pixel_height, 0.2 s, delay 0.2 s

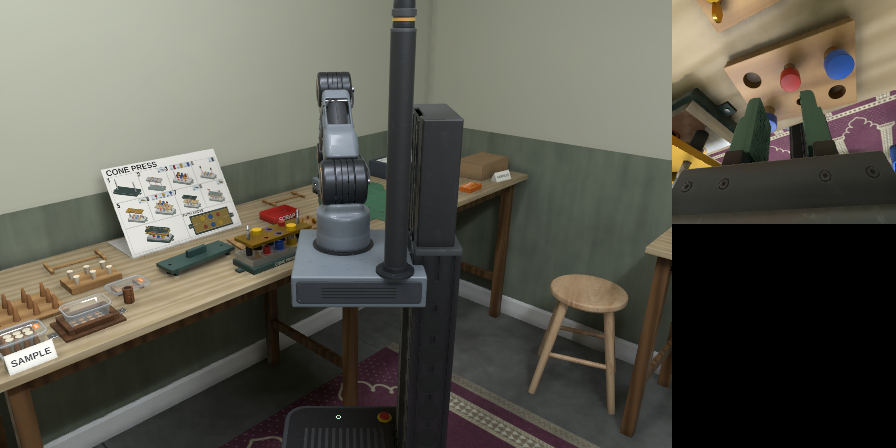R -30 627 1824, 0 100 0, 89 0 45, 31. Base. Camera 733, 0 35 94, 100 1 0

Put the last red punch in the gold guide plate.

R329207097501500500500 B500500500
